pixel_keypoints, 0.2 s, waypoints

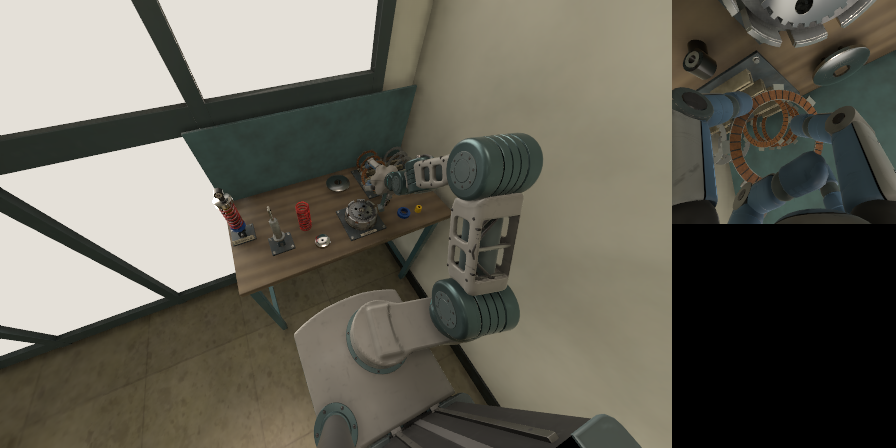R 155 -176 887, -19 -22 96, -49 -82 -28, 94, tips 0 -54 157, 22 0 158, 0 59 158, 24 0 98. Base. Camera 750, 0 -59 -81

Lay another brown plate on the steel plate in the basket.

R549438479537457476534418488t500516497i500500500m500478497r500500501 B500500500
